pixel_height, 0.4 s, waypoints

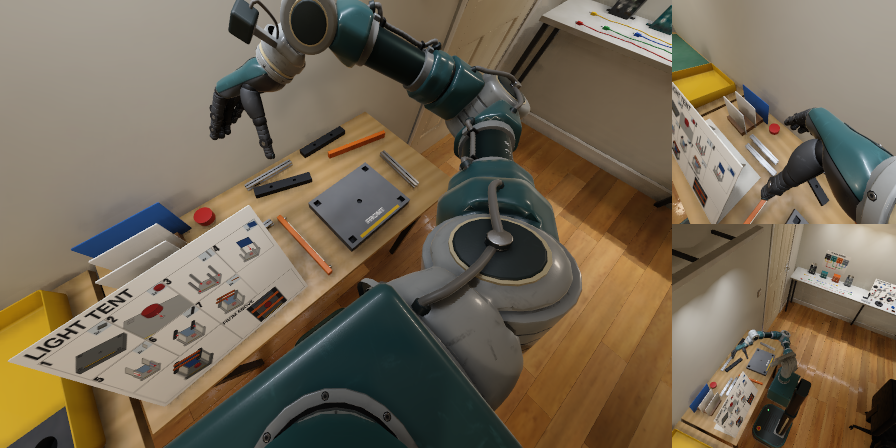R -171 301 317, -19 88 -43, -91 1 42, 96, tips 15 -12 123, 21 106 124, 4 106 125, -13 107 122, -28 104 102. Base. Head -35 63. Camera 661, 0 90 44, 100 0 0

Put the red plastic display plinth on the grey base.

R242141359500500500500t500500500i500500500m500500500r500500500 B512545529
